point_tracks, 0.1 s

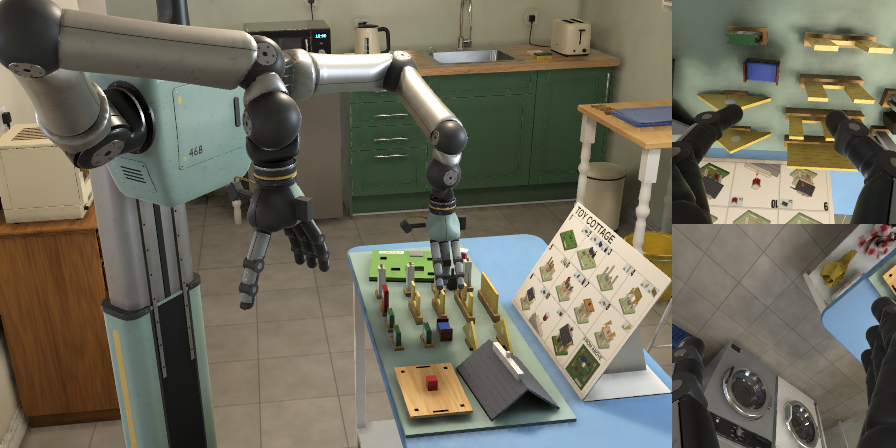R -79 77 1061, 2 92 39, 57 -33 75, 126, tips 0 -75 145, 23 74 147, 0 74 147, -23 74 147. L 241 107 1685, 3 93 36, -7 -36 93, 66, tips 0 43 145, 23 -102 129, 0 -41 147, -23 -102 129. Base. Camera 1722, -3 -92 -39
0: (275.8, 198.6, 1.014)
1: (247.1, 296.3, 1.006)
2: (310.5, 257.4, 1.115)
3: (0.000, -0.075, 0.145)
4: (0.023, 0.074, 0.147)
5: (0.000, 0.074, 0.147)
6: (-0.023, 0.074, 0.147)
10: (441.0, 220.8, 1.642)
11: (435.9, 261.7, 1.725)
12: (443.7, 277.3, 1.645)
13: (0.000, 0.043, 0.145)
14: (0.023, -0.102, 0.129)
15: (0.000, -0.041, 0.147)
16: (-0.023, -0.102, 0.129)
base: (0.000, 0.000, 0.000)

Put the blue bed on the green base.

0: (275.5, 198.5, 1.014)
1: (247.0, 296.3, 1.006)
2: (310.4, 257.3, 1.115)
10: (443.0, 232.8, 1.617)
11: (437.4, 273.7, 1.701)
12: (446.1, 290.2, 1.620)
13: (0.000, 0.044, 0.145)
15: (0.000, -0.042, 0.147)
